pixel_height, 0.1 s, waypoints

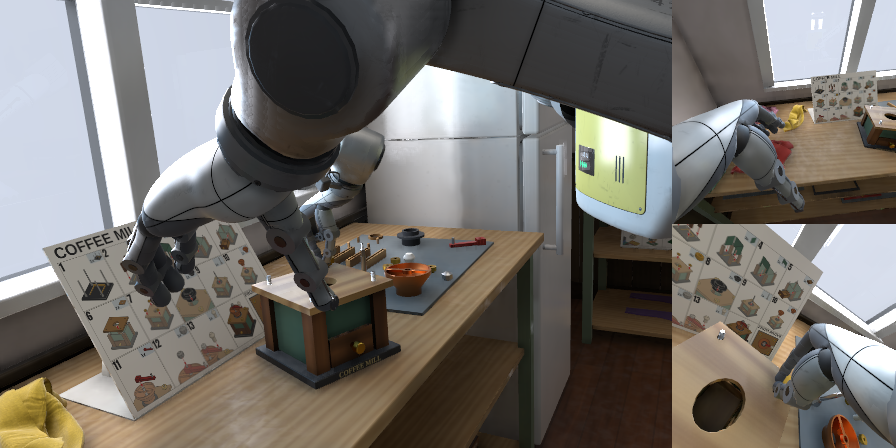R -55 314 1086, 0 100 -1, -69 0 72, 0, tips 16 35 132, 19 48 132, 7 47 69, -11 45 61. L -76 133 423, 8 86 51, 94 10 -32, 104, tips 9 10 133, 25 -112 135, 6 -113 135, -11 -113 131. Base. Camera 473, -2 23 97, 100 8 0

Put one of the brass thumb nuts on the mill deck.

R320257158501559500501t500506499i501495498m500501499r500500499 L249275341500500500500 B500500500
